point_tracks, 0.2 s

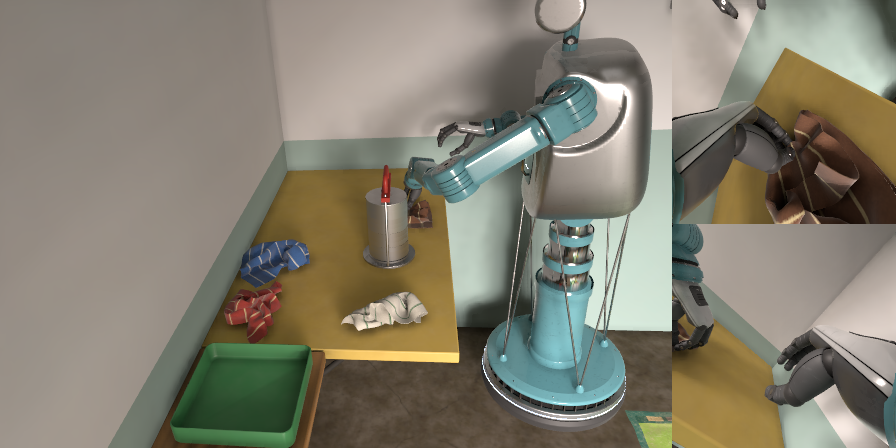R 379 -259 1899, -60 65 46, -79 -58 -21, 37, tips 15 21 124, 21 73 125, 4 73 125. L 235 -58 1821, -18 81 55, -6 55 -83, 0, tips 16 -43 121, 20 -57 124, 4 -58 124. Base. Camera 865, -8 -87 -48
0: (471.2, 121.1, 1.844)
1: (452.4, 152.1, 1.905)
2: (439.8, 141.9, 1.893)
3: (0.015, 0.021, 0.124)
4: (0.021, 0.073, 0.125)
5: (0.004, 0.073, 0.125)
10: (416.4, 173.7, 1.754)
11: (406.9, 207.0, 1.812)
12: (406.6, 203.8, 1.829)
13: (0.016, -0.043, 0.121)
14: (0.020, -0.057, 0.124)
15: (0.004, -0.058, 0.124)
base: (0.000, 0.000, 0.000)

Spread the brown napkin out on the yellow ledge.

0: (471.1, 121.1, 1.843)
1: (452.3, 152.2, 1.905)
2: (439.7, 141.9, 1.893)
3: (0.015, 0.020, 0.124)
10: (416.4, 175.4, 1.753)
11: (406.9, 208.7, 1.810)
12: (406.6, 205.5, 1.827)
13: (0.017, -0.049, 0.119)
14: (0.020, -0.048, 0.121)
15: (0.004, -0.055, 0.123)
